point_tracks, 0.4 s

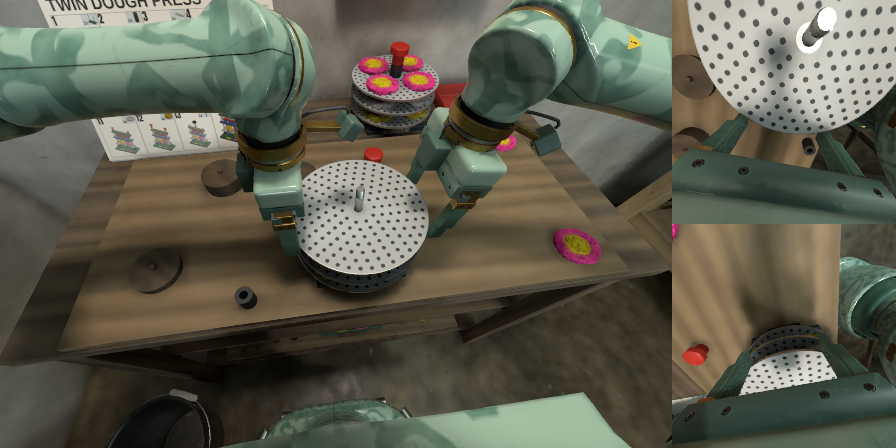R 133 -34 398, -17 57 81, 14 82 -55, 93. L -66 -10 383, -2 56 83, 14 82 -55, 94. Base. Head -7 56. Camera 430, 0 -56 -83
0: (468.4, 134.1, 0.301)
1: (411.6, 173.9, 0.429)
2: (436.0, 232.2, 0.367)
10: (275.3, 151.5, 0.284)
11: (291.4, 250.6, 0.352)
12: (287.8, 187.2, 0.415)
base: (0.000, 0.000, 0.000)
head: (-0.121, 0.981)

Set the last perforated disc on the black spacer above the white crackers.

0: (477.2, 133.4, 0.303)
1: (416.8, 173.6, 0.430)
2: (441.6, 231.2, 0.368)
10: (265.2, 152.7, 0.281)
11: (285.1, 251.5, 0.350)
12: (282.6, 187.8, 0.412)
